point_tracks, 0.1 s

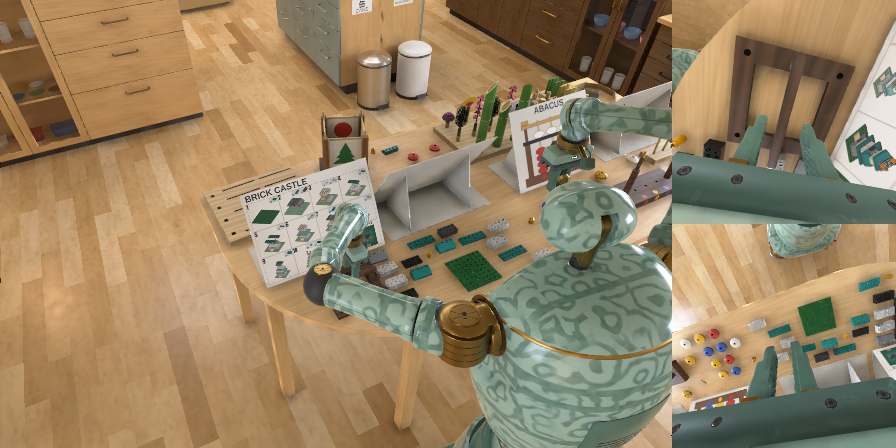R 566 -99 1281, 2 72 70, -94 25 -23, 18. L 45 135 1478, 2 73 68, -44 -61 66, 40. Base. Camera 1209, -2 -72 -69
0: (568.9, 146.0, 1.198)
1: (560.7, 182.8, 1.286)
2: (548.4, 186.1, 1.277)
10: (350.3, 239.8, 1.397)
11: (345.5, 261.7, 1.498)
12: (354.9, 275.2, 1.458)
base: (0.000, 0.000, 0.000)

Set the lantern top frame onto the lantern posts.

0: (568.9, 146.1, 1.198)
1: (560.7, 182.8, 1.286)
2: (548.4, 186.1, 1.277)
10: (350.9, 245.4, 1.413)
11: (346.3, 266.5, 1.516)
12: (355.6, 280.0, 1.476)
